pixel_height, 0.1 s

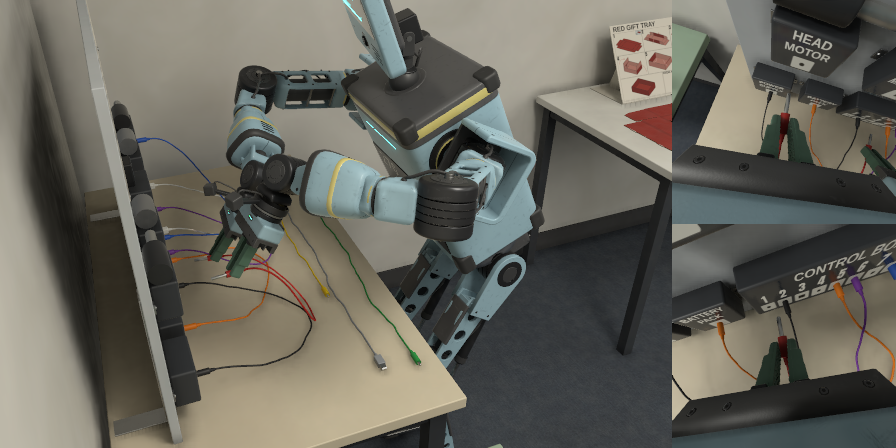R -296 851 1244, -55 82 -16, -27 1 96, 11. L -212 738 1028, -52 82 -24, -42 0 91, 12. Base. Camera 1007, -1 53 85, 100 3 0

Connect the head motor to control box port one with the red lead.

R209275110499491501489 L222273261500508500489 B500500500
